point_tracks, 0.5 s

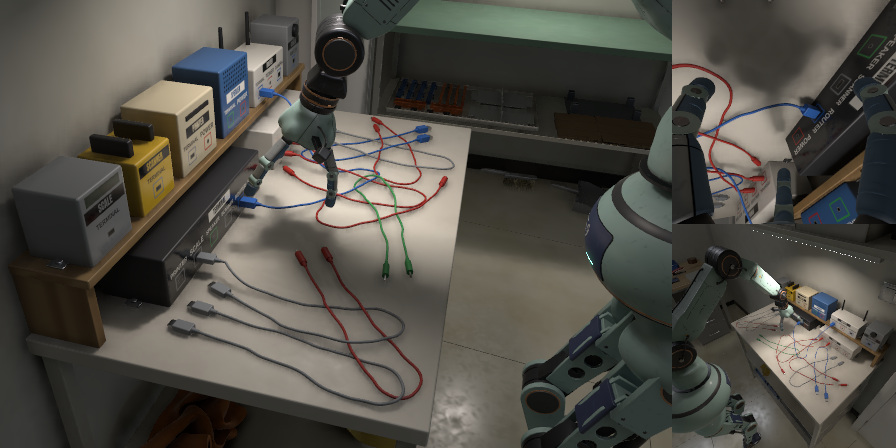R -83 -76 1003, -35 74 57, -90 -43 0, 142, tips 0 -81 147, 71 41 146, -71 41 146. Base. Camera 565, 4 -84 -54
0: (309.5, 119.4, 0.935)
1: (329.5, 198.9, 1.003)
2: (244.0, 158.3, 1.004)
3: (0.000, -0.081, 0.147)
4: (0.071, 0.041, 0.146)
5: (-0.071, 0.041, 0.146)
base: (0.000, 0.000, 0.000)

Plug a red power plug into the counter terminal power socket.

0: (303.4, 105.1, 0.995)
1: (322.6, 179.5, 1.044)
2: (265.7, 151.0, 1.087)
3: (0.000, -0.065, 0.147)
4: (0.050, 0.029, 0.147)
5: (-0.051, 0.029, 0.147)
